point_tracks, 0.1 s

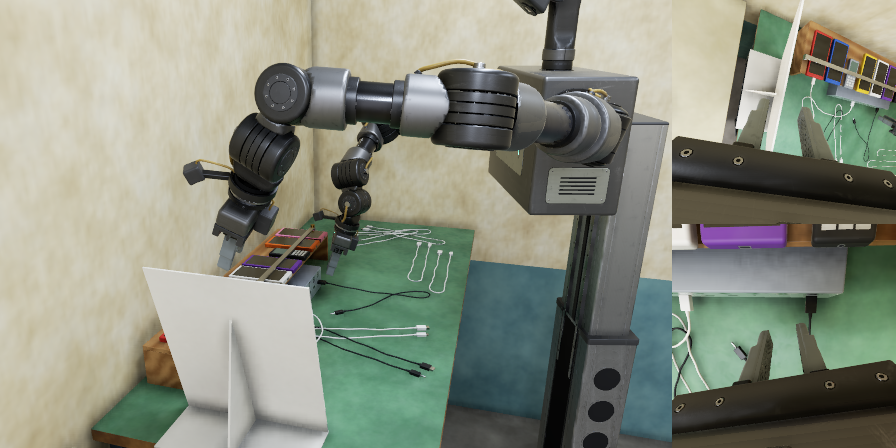R -14 126 1588, -32 89 33, 5 -33 94, 29. L -164 45 878, -33 71 62, 27 -56 78, 35. Base. Camera 732, 0 -94 -33
0: (343.5, 230.0, 1.549)
1: (329.4, 270.9, 1.565)
2: (330.4, 263.9, 1.611)
10: (248.4, 195.4, 0.803)
11: (237.5, 241.7, 0.899)
12: (223.0, 262.6, 0.856)
base: (0.000, 0.000, 0.000)

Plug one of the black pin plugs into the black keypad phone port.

0: (349.1, 237.7, 1.504)
1: (338.5, 281.5, 1.511)
2: (333.6, 274.7, 1.552)
10: (248.0, 195.8, 0.803)
11: (237.1, 242.1, 0.899)
12: (222.6, 263.1, 0.856)
